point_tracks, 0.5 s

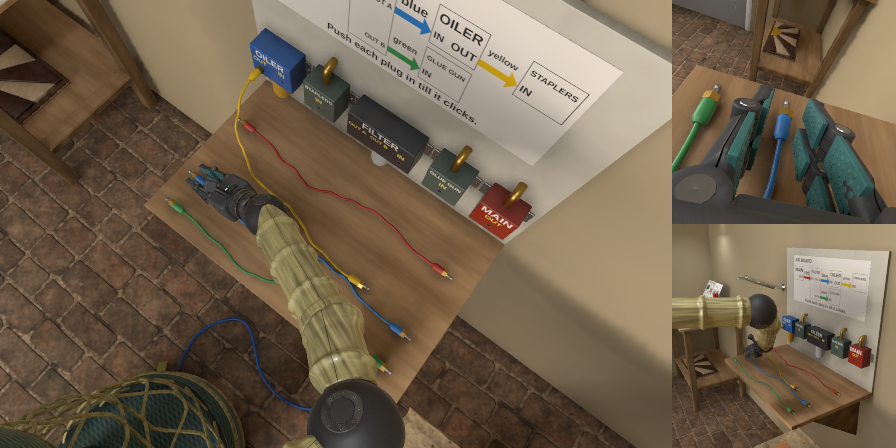R -299 -97 1078, -70 -35 62, 61 -75 26, 30. Camera 1851, 3 -31 -95
0: (233.1, 197.1, 1.003)
1: (195.5, 188.3, 1.071)
2: (210.5, 172.2, 1.084)

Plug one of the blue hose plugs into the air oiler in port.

0: (231.8, 195.4, 1.014)
1: (195.0, 186.8, 1.083)
2: (210.1, 171.1, 1.096)
